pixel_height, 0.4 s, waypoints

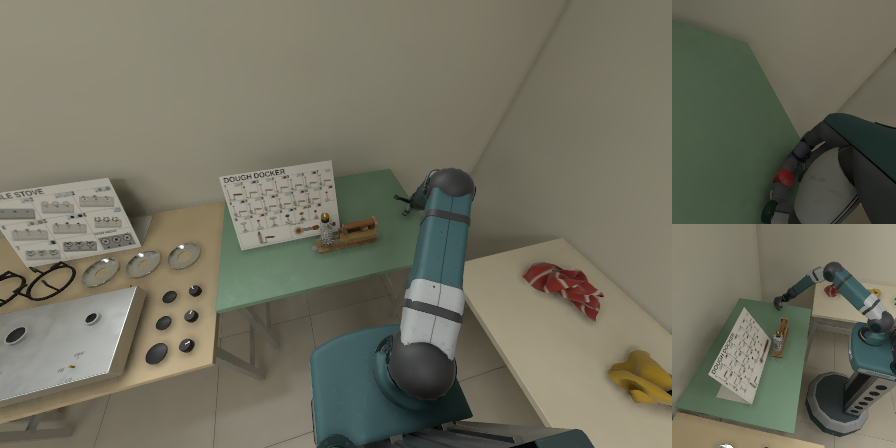R 335 782 733, -18 98 11, 55 0 84, 4, tips 18 33 106, 18 59 108, 6 44 67. Base. Head -10 50. Camera 778, 0 77 64, 100 0 0

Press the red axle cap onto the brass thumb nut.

R403207036500497500496t500505498i501494497m500500497 B500500500
